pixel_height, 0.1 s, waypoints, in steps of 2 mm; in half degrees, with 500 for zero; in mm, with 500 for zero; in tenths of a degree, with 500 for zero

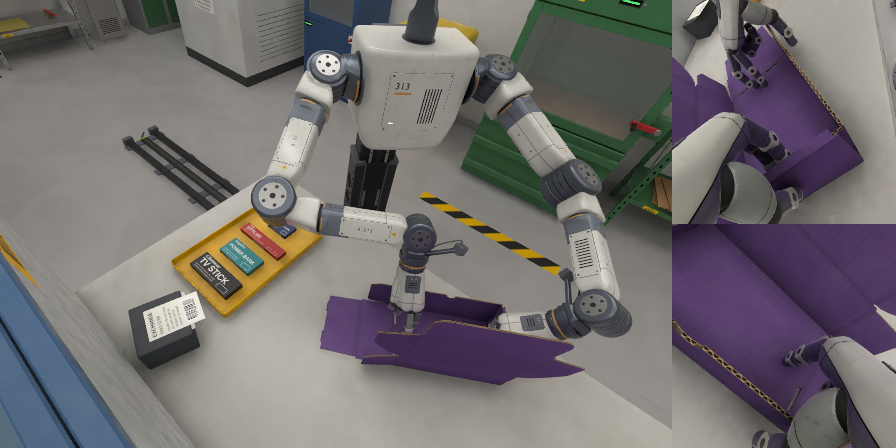R 235 755 409, 2 98 20, -4 20 -98, 82, tips 21 13 124, 23 103 125, 8 117 122, -10 40 66, -21 39 60. L 441 734 318, 3 100 -3, 99 -4 -17, 7, tips 16 -35 124, 23 -57 123, 6 -57 123, -10 -44 55, -22 -42 51. Base. Camera 1663, 6 74 67, 100 -8 0

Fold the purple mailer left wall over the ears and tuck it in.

R405307450504500500497t500500500i500500500m499493503r500499500l500500500 L497343454503499501493t501481493i500506499m499504499r500501502l500500500 B500500500
